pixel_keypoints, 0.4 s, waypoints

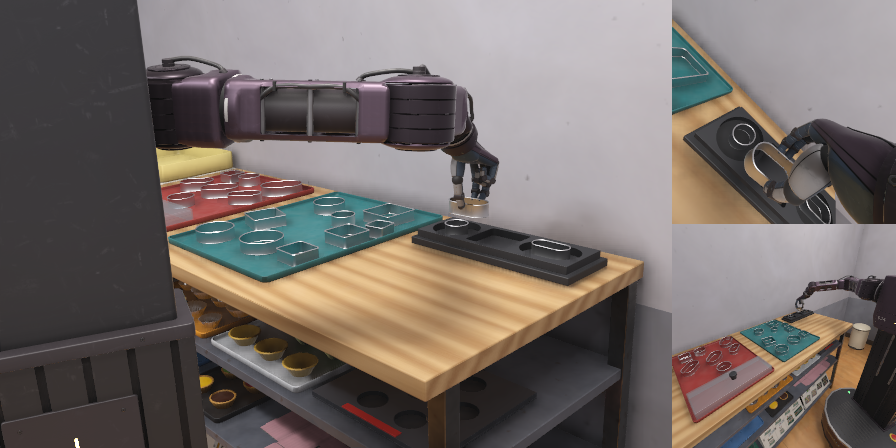R 232 -43 1213, 5 96 29, 70 -25 67, 36, tips 13 16 104, 20 64 105, 5 64 105, -9 36 47, -18 35 43. Base. Camera 428, -5 -96 -29

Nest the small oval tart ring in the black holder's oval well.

R692367454684478460697470451t500512497i499494499m500495499r500500500l501499500 B500500500
